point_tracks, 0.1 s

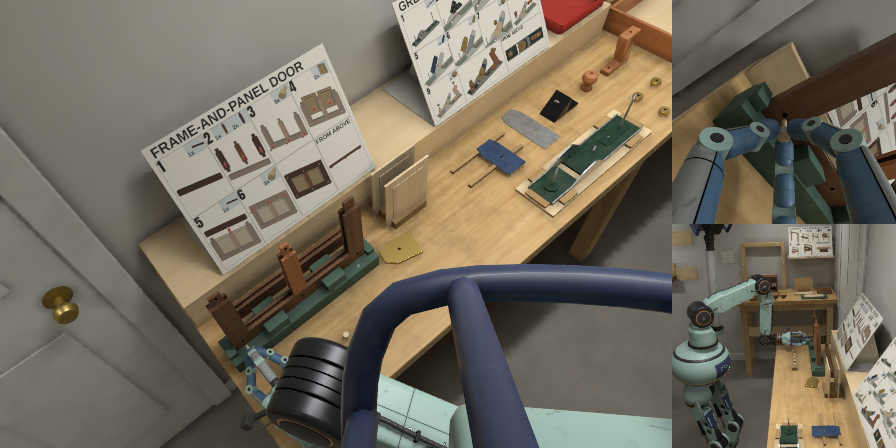R -159 259 1030, -62 -57 54, 60 -79 -15, 9, tips 0 -13 146, 10 6 146, -10 6 146. Base. Camera 1890, -10 -56 -82
0: (289.0, 401.9, 0.966)
1: (249.6, 361.0, 1.032)
2: (258.0, 350.0, 1.028)
3: (0.000, -0.013, 0.146)
4: (0.010, 0.006, 0.146)
5: (-0.010, 0.006, 0.146)
base: (0.000, 0.000, 0.000)

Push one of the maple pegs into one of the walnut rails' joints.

0: (288.6, 401.8, 0.967)
1: (250.4, 359.3, 1.033)
2: (256.3, 351.7, 1.030)
3: (0.000, -0.007, 0.143)
4: (0.002, 0.001, 0.142)
5: (-0.003, 0.001, 0.142)
